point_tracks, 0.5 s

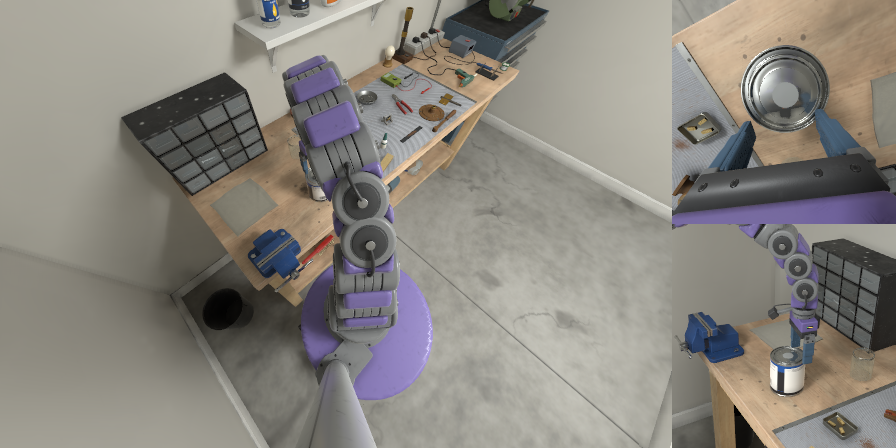R -80 -233 887, -2 48 88, -85 46 -26, 84. Base. Camera 804, 0 -47 -88
0: (312.6, 139.8, 0.781)
1: (326.0, 159.1, 0.901)
2: (303.2, 169.3, 0.873)
base: (0.000, 0.000, 0.000)

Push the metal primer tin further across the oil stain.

0: (313.0, 138.6, 0.777)
1: (326.9, 157.7, 0.896)
2: (304.2, 168.3, 0.870)
